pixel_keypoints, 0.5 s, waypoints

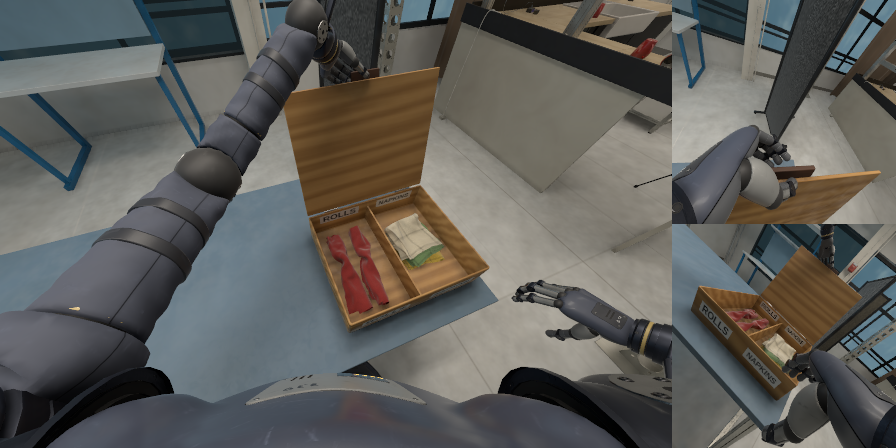R 453 206 509, -16 40 90, -57 -78 24, 79, tips 15 0 124, 21 94 125, 4 94 125, -12 94 122, -28 95 107. L 63 -386 572, 77 16 61, 42 60 -68, 27, tips 16 -29 124, 21 -69 125, 4 -72 125, -12 -71 122, -27 -73 109. Base. Head 0 54. Camera 716, 0 -58 -81

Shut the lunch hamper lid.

R761631500716665498679604501t500500500i500499500m500500500r500501500l500500500 L486228499527275504520272495t500494499i500506499m500506500r500505500l500505500 B500500500 E500500
